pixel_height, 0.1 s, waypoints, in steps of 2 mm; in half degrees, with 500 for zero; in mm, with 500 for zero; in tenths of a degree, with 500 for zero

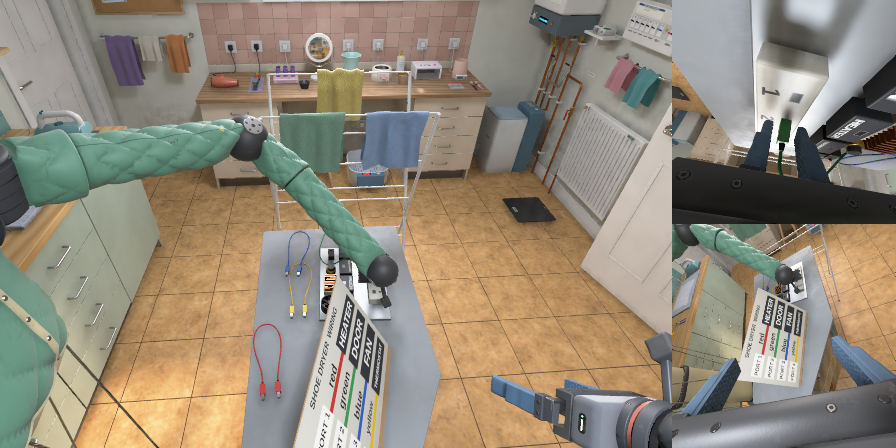R 262 478 258, -32 64 70, 94 31 14, 110. L 126 928 872, -1 78 62, -100 0 -2, 27. Base. Camera 1837, 0 63 78, 100 -1 0

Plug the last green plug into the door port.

R538388679500500500500 L375273482483500500500 B500499500
